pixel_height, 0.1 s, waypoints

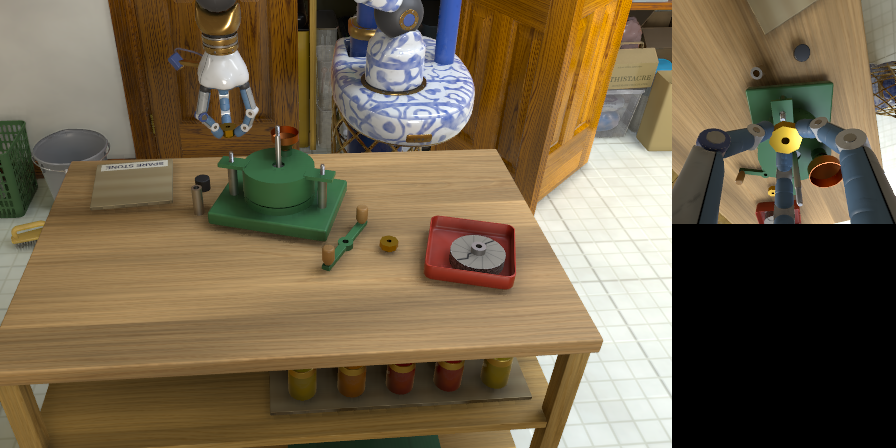R -185 589 1098, 0 100 0, 74 0 67, 26, tips 0 -20 146, 19 11 146, -17 10 146. Base. Camera 761, 1 59 81, 100 -2 0

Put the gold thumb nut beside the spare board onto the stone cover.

R227137151500500500486t500519490i473485483m526487484 B500500500
